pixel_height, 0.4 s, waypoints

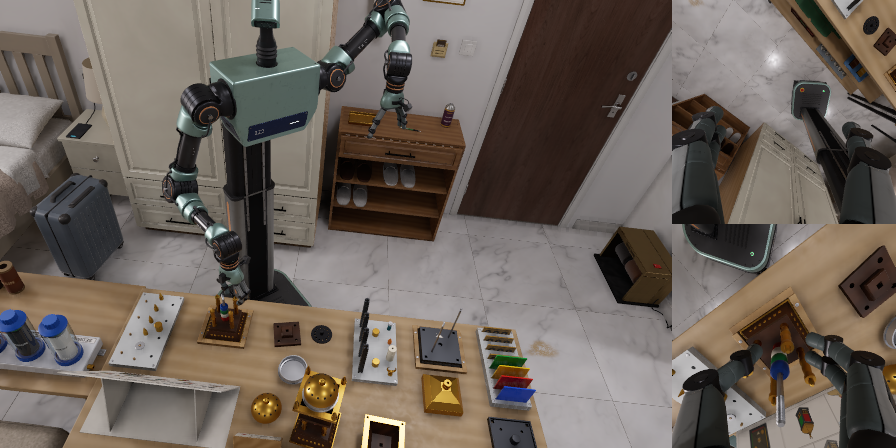R -235 1235 962, 3 100 -4, 83 -5 -55, 47, tips 0 -33 145, 12 32 146, -12 31 147. L 252 796 1385, 0 100 0, -81 0 -59, 126, tips 0 75 145, 12 -74 147, -12 -74 147. Base. Camera 1377, 6 67 74, 100 -9 0

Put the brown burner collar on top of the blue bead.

R241291172501480502505t500498500i500503500m500502500 L386128581500500500500 B500500500
